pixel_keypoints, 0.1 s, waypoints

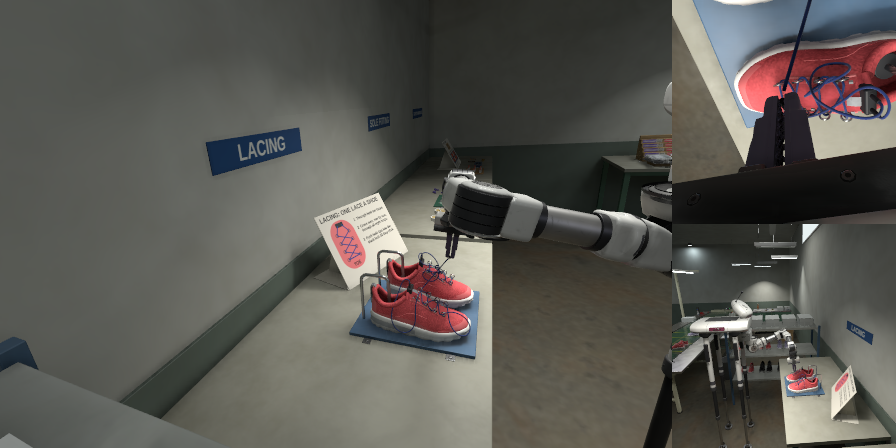R 347 89 1026, -1 93 36, -92 -15 37, 4. Base. Camera 639, -9 -94 -32

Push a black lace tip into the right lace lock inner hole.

R641454498639509507634508503 B500499500
